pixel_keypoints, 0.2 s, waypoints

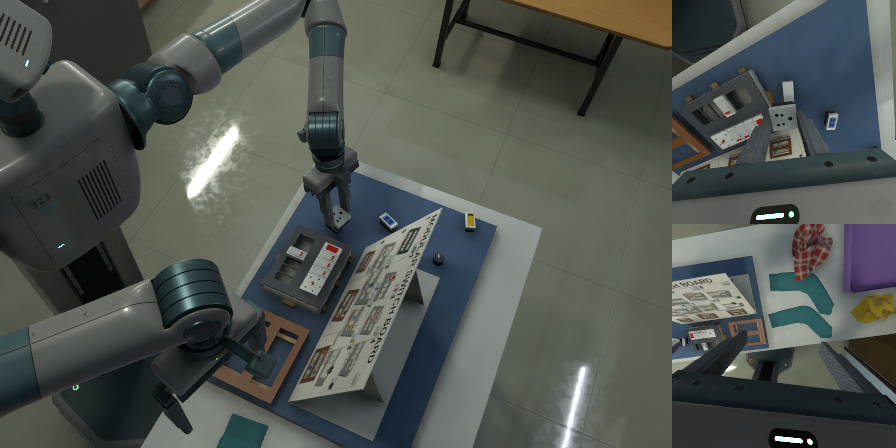R -158 224 873, -3 56 83, -65 62 -44, 128. L 3 -23 1481, 10 64 76, 67 -61 42, 44. Base. Camera 2133, 3 -56 -83

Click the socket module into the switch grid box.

R374689500423683500345800500 L483439493493497482471496499 B499500500
